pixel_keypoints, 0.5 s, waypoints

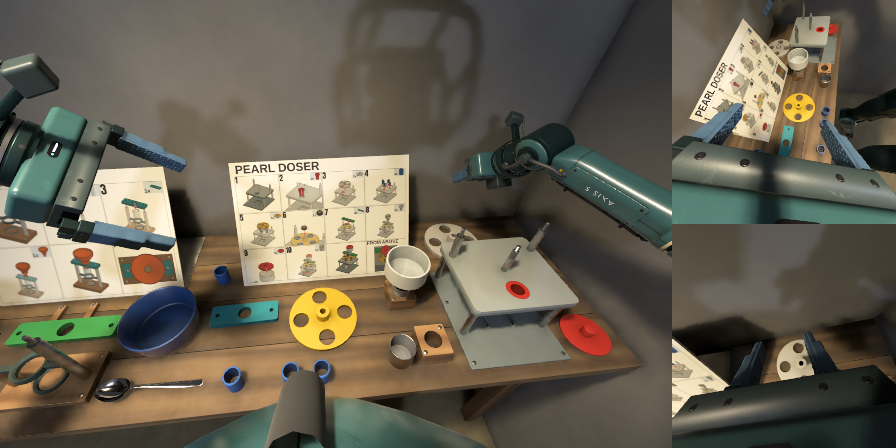R 321 -112 657, -10 6 99, 99 -7 10, 54. L -210 -31 343, 66 27 70, 15 86 -48, 110. Base. Camera 578, 0 -74 -67

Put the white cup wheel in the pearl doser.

R633470655605494636637507593 L196399501
